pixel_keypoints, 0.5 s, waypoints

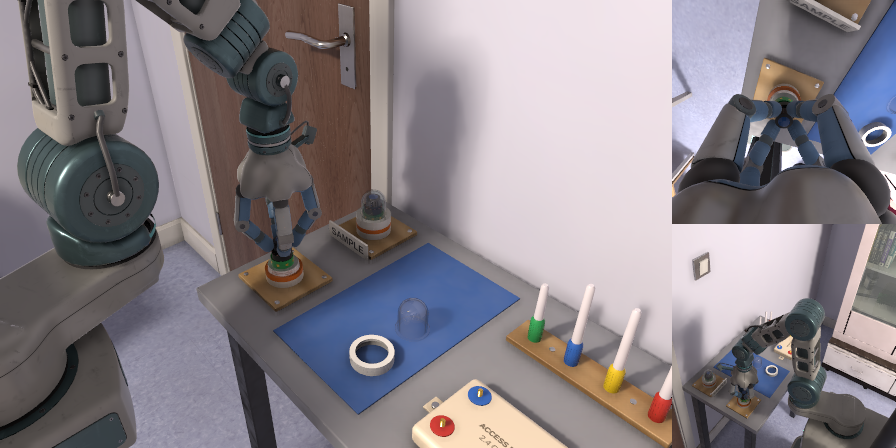R -84 23 884, 4 82 56, 25 54 -80, 19, tips 0 -18 157, 18 0 157, 0 20 157, -20 0 157. Camera 591, -4 -82 -56

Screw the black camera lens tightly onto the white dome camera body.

R437421502447510504442535499t500497500i503500500m500503500r497500500
